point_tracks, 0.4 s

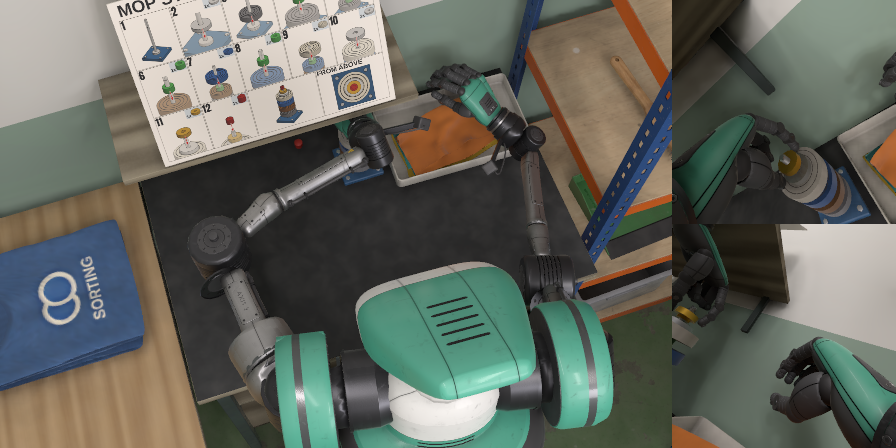R 207 -282 1845, -76 -33 55, -28 -60 -75, 20, tips 15 29 124, 21 64 125, 4 65 125, -12 64 122, -28 67 109. L 39 -203 1775, -4 18 98, 34 93 -16, 10, tips -5 -29 124, 34 -63 126, 7 -44 70, -10 -41 63, -22 -40 57. Base. Camera 1709, -4 -41 -91
0: (483.6, 102.6, 1.778)
1: (436.2, 94.6, 1.860)
2: (432.5, 80.8, 1.830)
3: (0.015, 0.029, 0.124)
4: (0.021, 0.064, 0.125)
5: (0.004, 0.065, 0.125)
6: (-0.012, 0.064, 0.122)
7: (-0.028, 0.067, 0.109)
10: (358.6, 102.9, 1.657)
11: (357.2, 128.8, 1.772)
12: (352.0, 115.1, 1.777)
13: (-0.005, -0.029, 0.124)
14: (0.034, -0.063, 0.126)
15: (0.007, -0.044, 0.070)
16: (-0.010, -0.041, 0.063)
17: (-0.022, -0.040, 0.057)
base: (0.000, 0.000, 0.000)

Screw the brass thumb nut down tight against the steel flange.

0: (483.6, 102.5, 1.778)
1: (436.1, 94.6, 1.860)
2: (432.4, 80.8, 1.830)
3: (0.015, 0.029, 0.125)
6: (-0.012, 0.065, 0.122)
10: (358.7, 102.9, 1.657)
11: (358.4, 131.4, 1.771)
12: (351.1, 112.4, 1.778)
13: (0.015, -0.021, 0.124)
14: (0.015, -0.070, 0.125)
16: (-0.010, -0.041, 0.062)
17: (-0.021, -0.040, 0.056)
